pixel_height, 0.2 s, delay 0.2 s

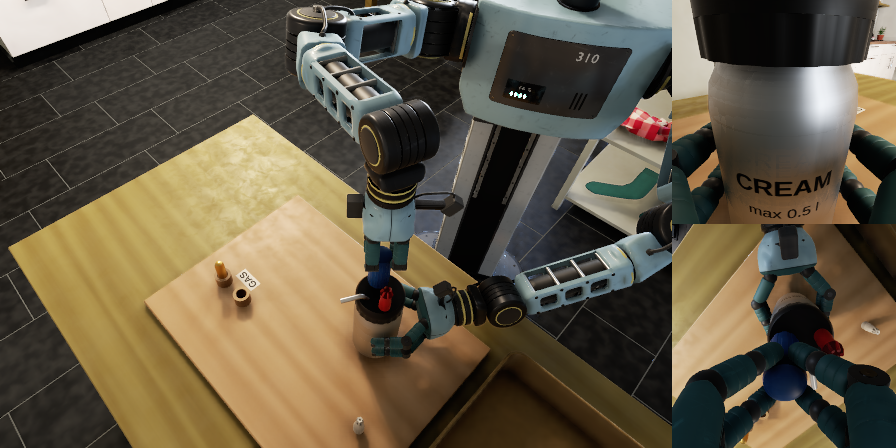R 67 540 376, 0 100 0, -2 0 -100, 2, tips 19 -8 131, 19 11 131, -19 15 131, -19 -13 131. L 67 714 357, -99 10 -12, -12 -1 99, 70, tips 18 42 131, 19 -44 131, -19 -45 131, -19 42 131. Base. Camera 793, 0 78 63, 100 0 0

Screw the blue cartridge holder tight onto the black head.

R381255252500613500498t500511494i500481491m500481492r500517492 L373321078500500500485t500472496i501544489m501543490r501457489 B500500500
